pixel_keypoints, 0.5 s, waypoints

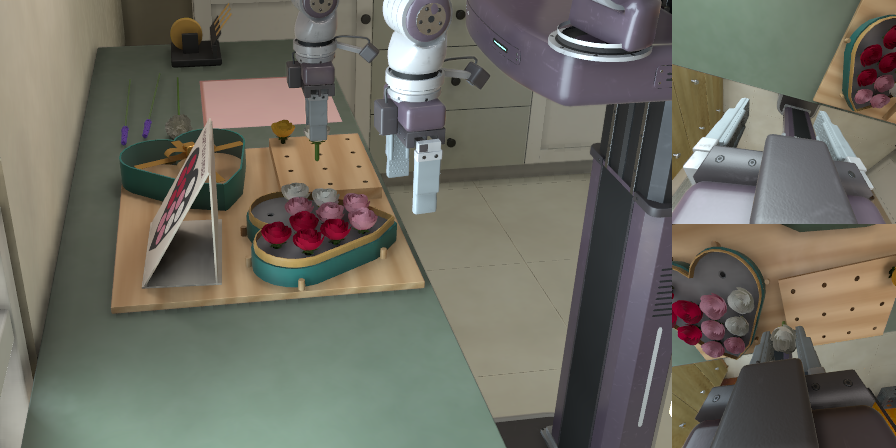R -32 -160 1560, 0 87 49, -16 -49 86, 33. L 94 -50 1184, 0 87 49, -26 -47 84, 94. Base. Camera 769, 1 -88 -48

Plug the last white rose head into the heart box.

R429303442433420444430400443 L577307500 B500500500
